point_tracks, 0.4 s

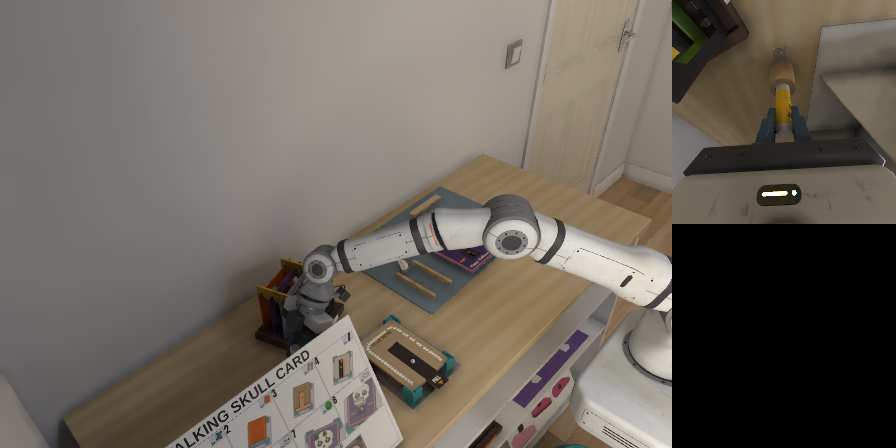R -88 287 1201, -28 91 31, 68 41 -61, 21. Base. Camera 1049, -5 -80 -59
0: (309.1, 306.7, 1.164)
1: (288.9, 349.2, 1.213)
2: (300.7, 359.5, 1.189)
base: (0.000, 0.000, 0.000)

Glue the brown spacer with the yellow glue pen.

0: (309.6, 308.6, 1.166)
1: (292.2, 353.3, 1.209)
2: (298.0, 358.4, 1.197)
